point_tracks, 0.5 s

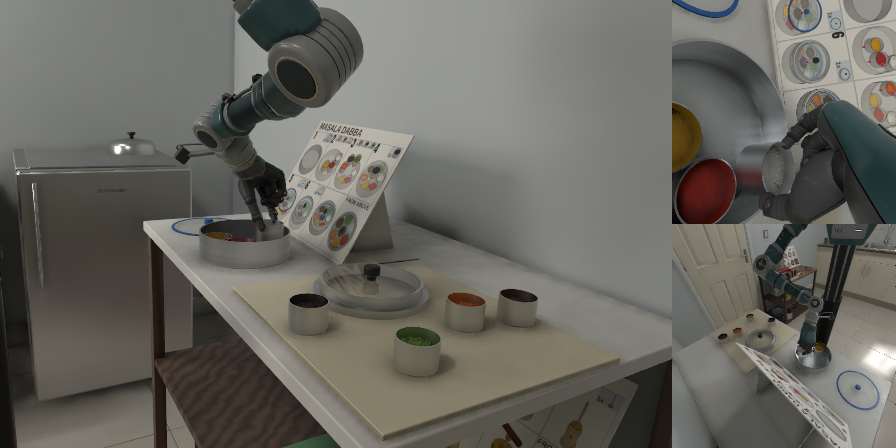R -137 -6 1073, 29 95 12, 26 -20 94, 34, tips 15 13 124, 15 78 125, 6 45 62, -10 42 56, -22 42 51. Base. Camera 340, 6 -97 -24
0: (248.4, 162.3, 1.059)
1: (261.7, 222.5, 1.047)
2: (272.0, 217.3, 1.098)
3: (0.015, 0.013, 0.124)
4: (0.015, 0.078, 0.125)
5: (0.006, 0.045, 0.062)
6: (-0.010, 0.042, 0.056)
7: (-0.022, 0.042, 0.051)
base: (0.000, 0.000, 0.000)

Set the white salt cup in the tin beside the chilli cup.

0: (248.6, 178.2, 1.063)
1: (263.2, 237.5, 1.059)
2: (270.8, 233.1, 1.097)
6: (-0.010, 0.043, 0.056)
